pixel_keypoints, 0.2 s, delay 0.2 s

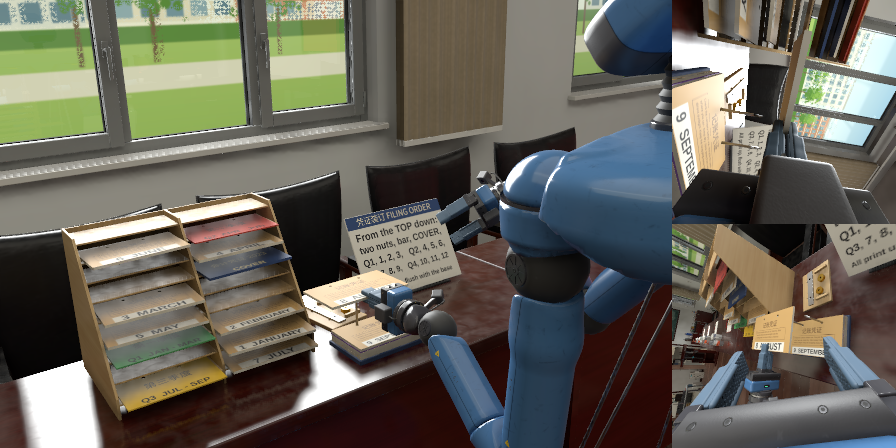R 266 9 1545, -84 52 17, 44 47 77, 94. L 74 159 1471, -56 -21 80, -4 -96 -29, 5. Base. Camera 1509, -3 -95 -30

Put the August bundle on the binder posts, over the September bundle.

R657465500 L591630529556598528556610526 B500500500
